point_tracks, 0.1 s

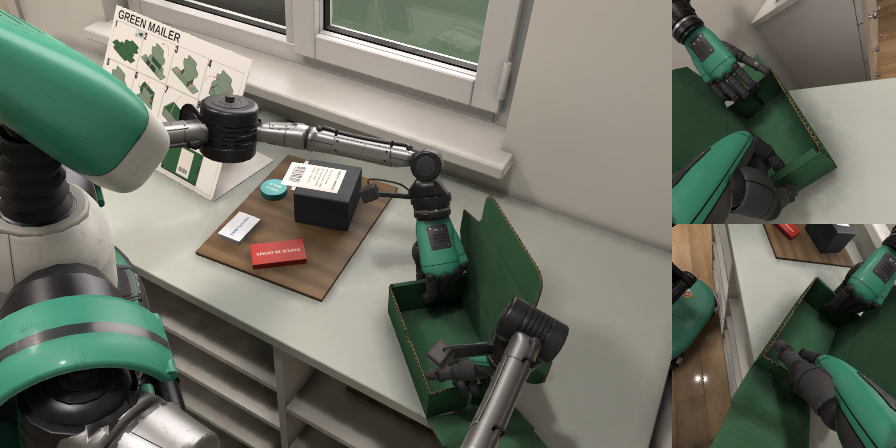R 198 263 877, 6 92 38, -19 -37 91, 0, tips 65 96 80, 23 81 105, 5 84 111, -13 79 106, -32 69 91. L 152 115 1075, -2 69 72, -24 -70 67, 0, tips 17 -39 123, 17 -57 122, 6 -46 60, -10 -43 56, -22 -42 51. Base. Camera 1618, 1 -75 -66
0: (479.0, 338.0, 0.831)
1: (479.8, 416.0, 0.868)
2: (474.1, 406.8, 0.886)
3: (0.065, 0.096, 0.080)
4: (0.023, 0.081, 0.105)
5: (0.005, 0.084, 0.111)
6: (-0.013, 0.079, 0.106)
7: (-0.032, 0.069, 0.091)
10: (433.5, 243.3, 0.989)
11: (422.2, 285.8, 1.082)
12: (426.0, 294.9, 1.068)
13: (0.017, -0.039, 0.123)
14: (0.017, -0.057, 0.122)
15: (0.006, -0.046, 0.060)
16: (-0.010, -0.043, 0.056)
17: (-0.022, -0.042, 0.051)
base: (0.000, 0.000, 0.000)

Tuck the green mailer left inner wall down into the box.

0: (480.4, 341.5, 0.837)
1: (480.8, 419.8, 0.872)
2: (475.0, 410.7, 0.890)
4: (0.023, 0.082, 0.105)
6: (-0.014, 0.080, 0.106)
10: (435.0, 250.8, 0.994)
11: (421.9, 290.3, 1.090)
12: (425.6, 299.6, 1.077)
13: (0.019, -0.064, 0.112)
14: (0.019, -0.042, 0.116)
15: (0.006, -0.046, 0.062)
16: (-0.010, -0.043, 0.055)
